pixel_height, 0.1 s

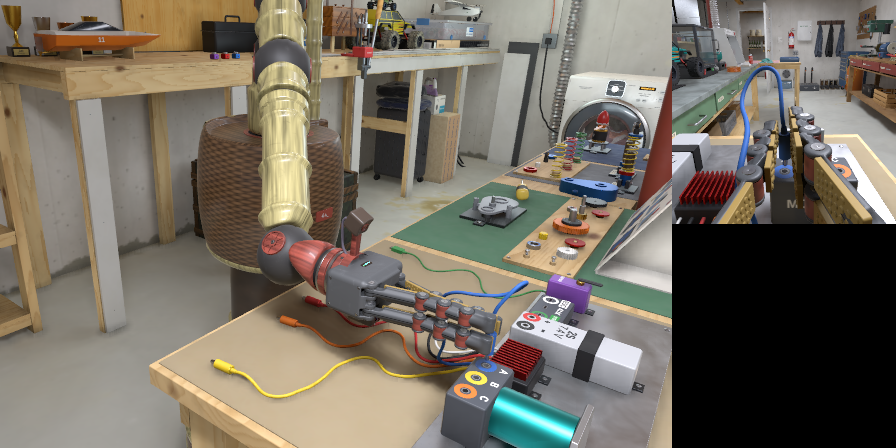R 168 300 503, 81 1 -59, -59 -3 -81, 10. Base. Camera 418, 1 35 94, 100 -4 0

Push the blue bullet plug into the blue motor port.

R479331110500500500490
